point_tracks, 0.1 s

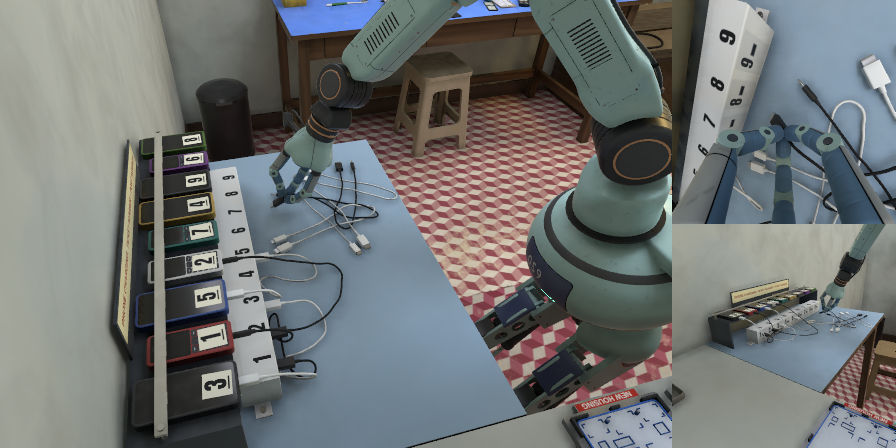R -97 -62 1011, -45 70 55, 89 27 38, 2, tips 0 -9 144, 6 5 146, -10 5 147. Base. Camera 672, 0 -75 -66
0: (311.8, 144.9, 0.945)
1: (281.2, 190.4, 1.007)
2: (291.4, 193.6, 1.015)
3: (0.000, -0.009, 0.144)
4: (0.006, 0.005, 0.146)
5: (-0.010, 0.005, 0.147)
base: (0.000, 0.000, 0.000)

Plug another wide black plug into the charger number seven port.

0: (312.9, 144.1, 0.945)
1: (281.7, 190.4, 1.004)
2: (290.9, 193.5, 1.012)
4: (-0.007, 0.005, 0.140)
5: (-0.001, 0.002, 0.143)
